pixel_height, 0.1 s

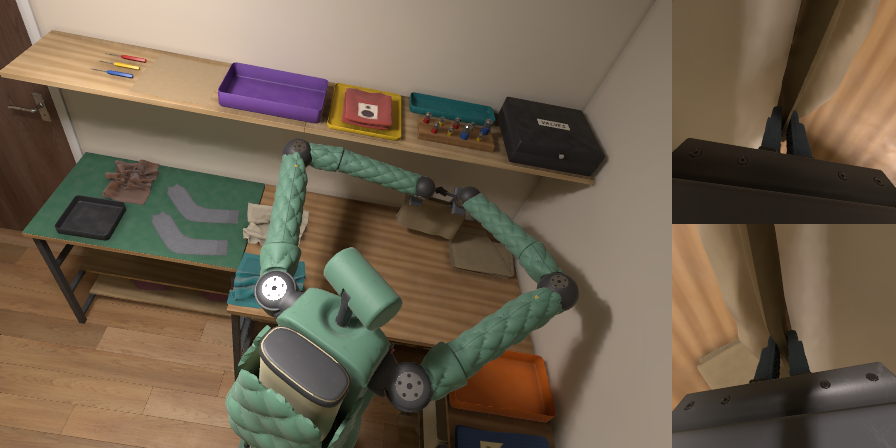R 695 1265 1352, 6 79 61, 8 -61 78, 12. L 517 1264 1377, 6 79 61, -8 61 -79, 8. Base. Camera 1547, 11 73 68, 99 -15 0

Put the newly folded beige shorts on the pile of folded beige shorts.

R458205277500500500496 L418197277500500500497 B500500500
